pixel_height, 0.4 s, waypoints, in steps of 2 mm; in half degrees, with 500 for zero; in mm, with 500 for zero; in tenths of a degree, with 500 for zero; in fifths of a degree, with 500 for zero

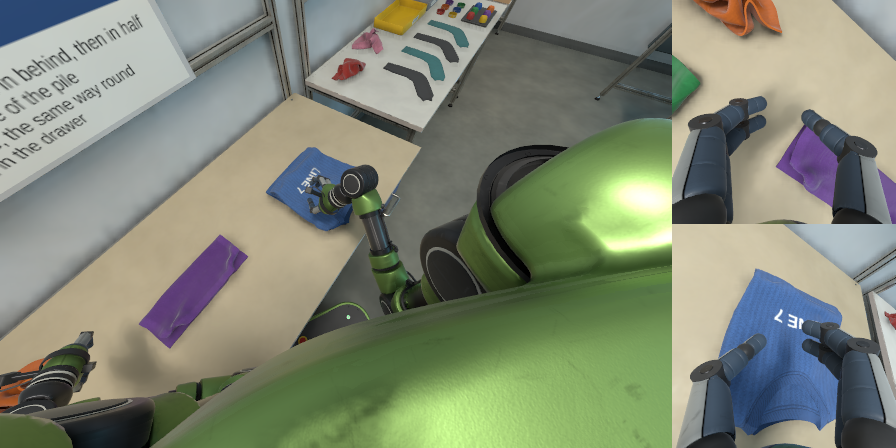R -77 623 437, -51 59 62, 31 -55 78, 39, tips 0 -28 145, 12 28 147, -12 28 146. L -609 629 -44, -56 82 10, 0 -12 99, 38, tips 0 28 145, 12 -27 146, -12 -27 146. Base. Head -26 63. Camera 1580, 0 89 45, 100 0 0

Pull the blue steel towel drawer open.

R357180471542484466499t500500500i500500500m500500500 L082358476t500500500i500500500m500500500 B500500500 E500500
